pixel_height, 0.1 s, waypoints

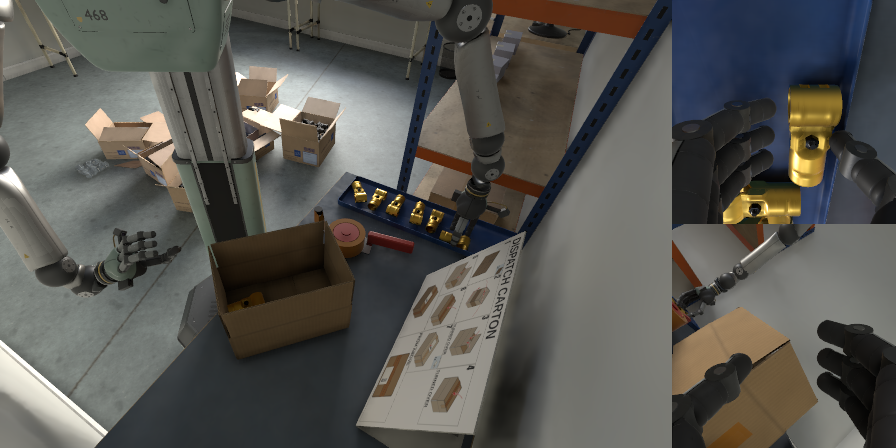R -375 629 519, 88 -46 9, -37 -81 -46, 50, tips 0 -34 145, 23 33 146, 0 33 147, -23 33 147. L 386 741 697, -2 100 -3, -52 -4 -85, 42, tips 0 45 144, 23 -15 147, 0 -15 147, -23 -15 147. Base. Camera 776, 3 72 70, 100 -4 0

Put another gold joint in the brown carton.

R162247147500500500502t500500500i500500500m500501500r500500500 L457233025503499498494t500498501i500505500m500505500r500506500 B500500500
